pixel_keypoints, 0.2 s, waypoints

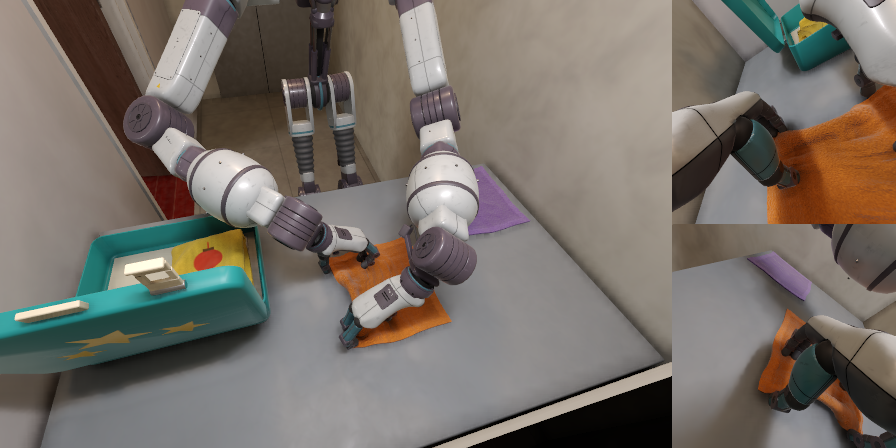R 22 102 791, -2 64 76, 95 -22 21, 74, tips 21 11 153, 30 105 154, 6 108 154. L 74 225 686, -1 65 76, 89 -35 31, 72, tips 21 -10 154, 30 -100 155, 6 -105 154. Base. Camera 690, 2 -65 -76

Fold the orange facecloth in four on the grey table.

R509515500487565499524551501t500496500i500504500m500500500 L537614499544640494517661504t500489499i500512499m500506499 B500500500
